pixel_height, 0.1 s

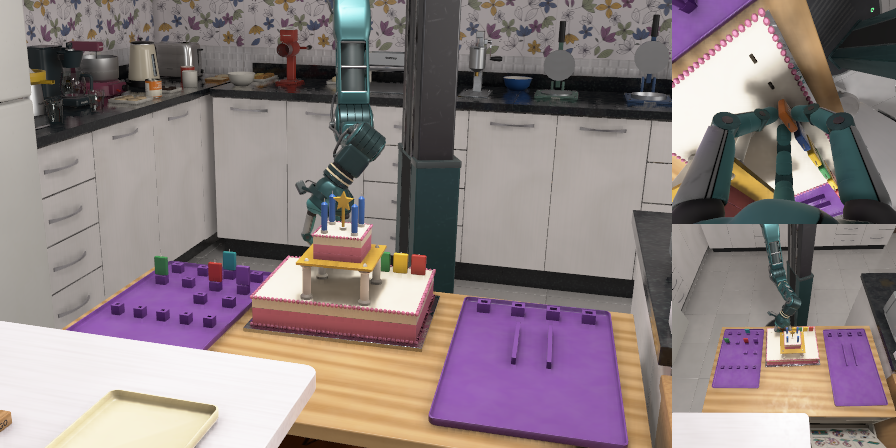R -6 552 1607, 0 100 9, 97 -2 25, 16, tips 0 -16 151, 16 9 152, -12 7 150. Base. Camera 653, 0 29 96, 100 -1 0

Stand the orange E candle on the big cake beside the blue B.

R330252101500500500519t500491501i507504501m489506502 B500500500
